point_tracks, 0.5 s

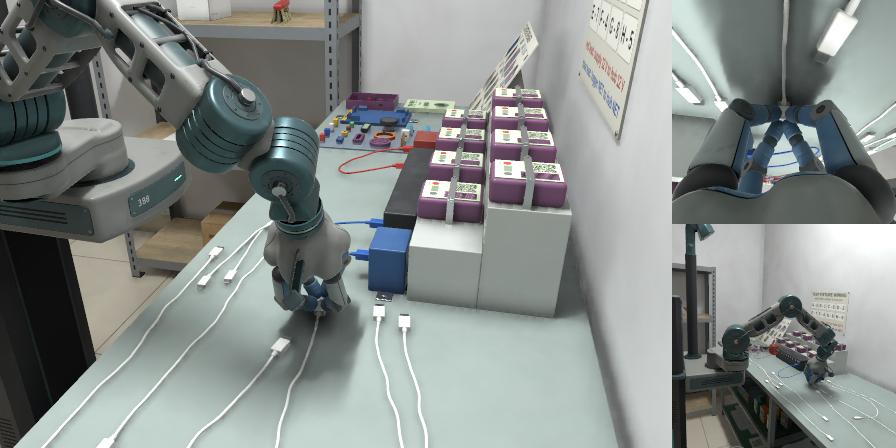R -24 98 826, 12 64 76, -64 -54 55, 7, tips 0 -17 158, 16 0 157, 0 9 158, -12 0 158. Base. Camera 1276, -1 -90 -44
0: (304.8, 240.3, 0.734)
1: (324.1, 298.4, 0.819)
2: (312.2, 286.8, 0.833)
3: (0.000, -0.017, 0.158)
4: (0.016, 0.000, 0.157)
5: (0.000, 0.009, 0.158)
6: (-0.012, 0.000, 0.158)
base: (0.000, 0.000, 0.000)

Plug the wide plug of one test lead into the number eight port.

0: (302.3, 211.1, 0.719)
1: (321.5, 272.6, 0.804)
2: (312.8, 264.0, 0.815)
3: (0.000, -0.013, 0.155)
4: (0.011, 0.000, 0.155)
5: (0.000, 0.001, 0.154)
6: (-0.004, 0.000, 0.154)
base: (0.000, 0.000, -0.001)
